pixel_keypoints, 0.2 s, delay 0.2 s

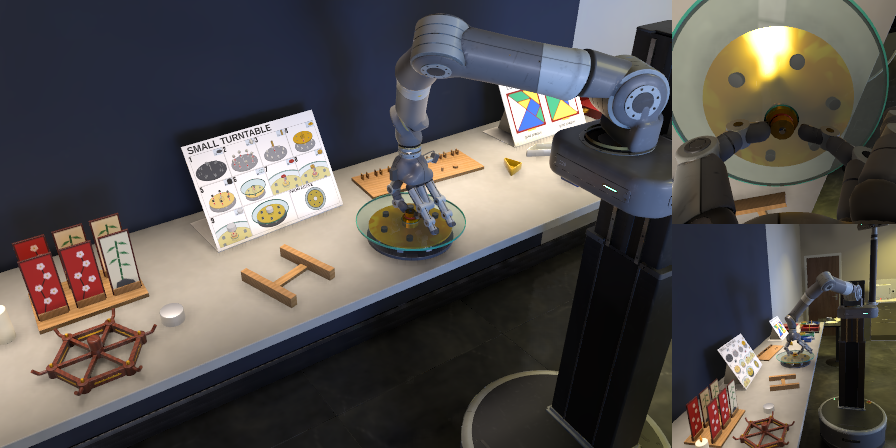R 204 -28 1729, 7 87 48, 57 36 -73, 34, tips 0 -29 158, 30 125 157, 0 28 160, -30 125 157. Base. Camera 972, -4 -85 -53

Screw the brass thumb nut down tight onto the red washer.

R573425499563482493585482509t500500500i500501500m500500500r500500500 B500500500
